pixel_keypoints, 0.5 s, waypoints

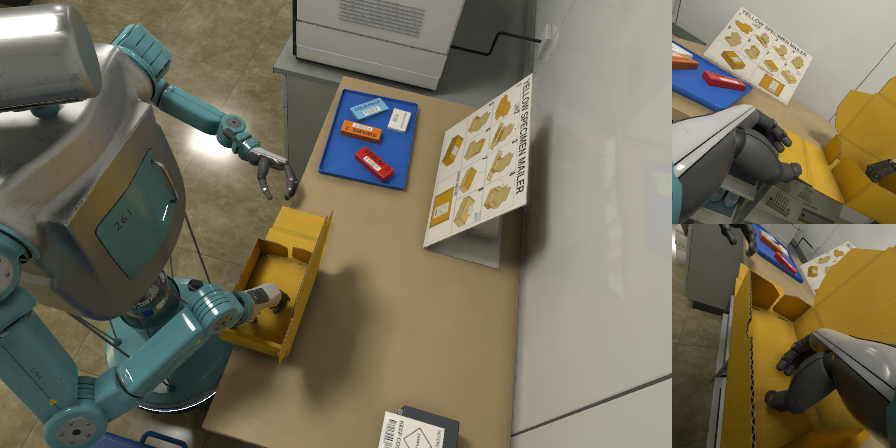R -159 196 1024, -8 54 84, 80 -47 37, 34, tips 15 20 123, 21 67 124, 4 70 124. L -146 -75 1165, 14 95 -27, -98 10 -15, 29, tips 15 -25 124, 21 -68 126, 4 -69 125. Base. Camera 1843, 7 -54 -84

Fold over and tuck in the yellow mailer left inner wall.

R425601511417644510439621512t500502501i500506501m500504501 L430406542433469542448464543t500498500i500501500m500501500
